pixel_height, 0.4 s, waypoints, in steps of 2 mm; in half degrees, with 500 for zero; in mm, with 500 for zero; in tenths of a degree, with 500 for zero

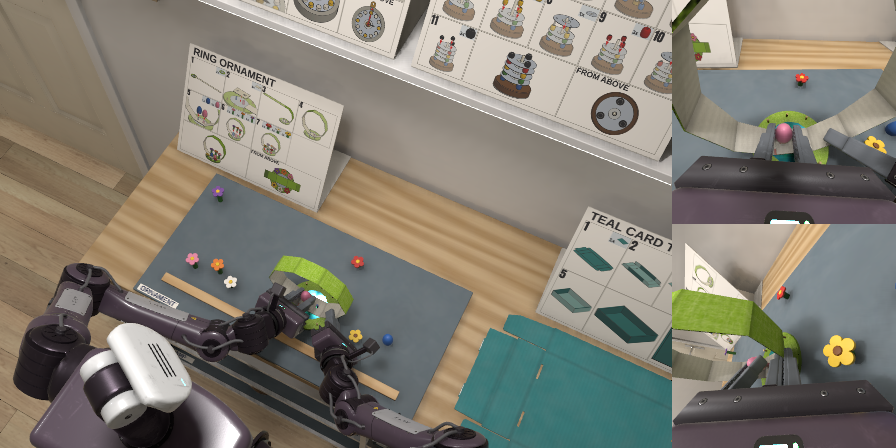R -24 1555 621, -8 42 90, 57 76 -31, 1. L -85 1546 665, 50 57 65, 79 0 -61, 24. Base. Camera 2398, -1 87 48, 100 1 0

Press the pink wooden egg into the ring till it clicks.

R331315421500501499499 L304298421500500500476 B500500500
